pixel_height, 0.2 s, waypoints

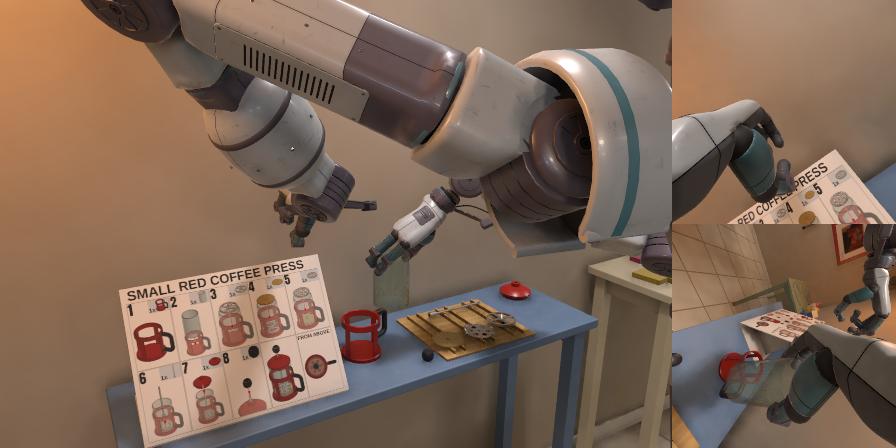R 120 470 1220, -40 80 44, -74 0 -67, 78, tips 22 9 153, 30 108 155, 6 107 155. L -107 353 1106, -30 85 44, 30 52 -80, 12, tips 24 -35 133, 26 -81 135, 8 -54 93. Base. Camera 699, -1 29 96, 100 3 0

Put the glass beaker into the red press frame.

R374264226500492501485t500518499i499486500m500494500 L288230346500500500499t500500500i500500500m500500500 B500500500
